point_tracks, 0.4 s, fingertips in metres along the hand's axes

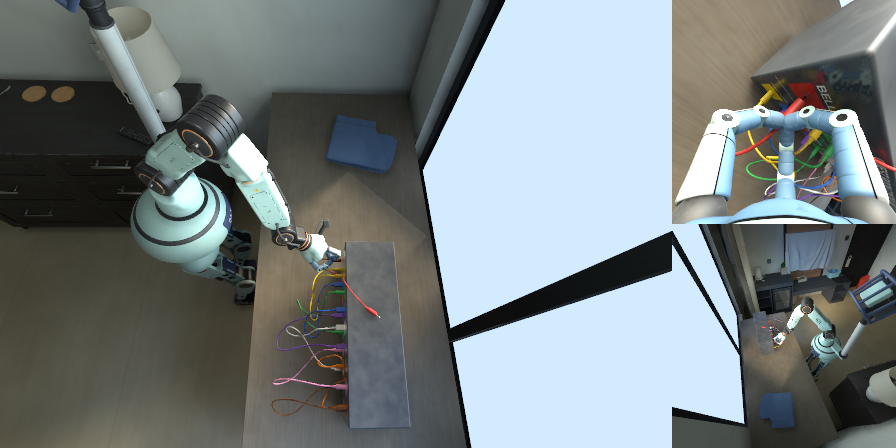R -14 121 1106, 54 43 72, 33 68 -65, 1, tips 0 -8 134, 6 4 130, -7 8 135. Base. Camera 1208, 5 -45 -89
0: (309.8, 245.4, 1.019)
1: (330.0, 256.5, 1.113)
2: (332.0, 261.0, 1.099)
3 thumb: (0.000, -0.008, 0.134)
4 index: (0.006, 0.004, 0.130)
5 middle: (-0.007, 0.008, 0.135)
base: (0.000, 0.000, 0.000)

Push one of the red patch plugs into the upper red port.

0: (310.9, 245.6, 1.019)
1: (331.1, 256.8, 1.112)
2: (333.1, 261.2, 1.099)
3 thumb: (0.000, 0.004, 0.125)
4 index: (-0.002, -0.001, 0.124)
5 middle: (0.007, -0.004, 0.121)
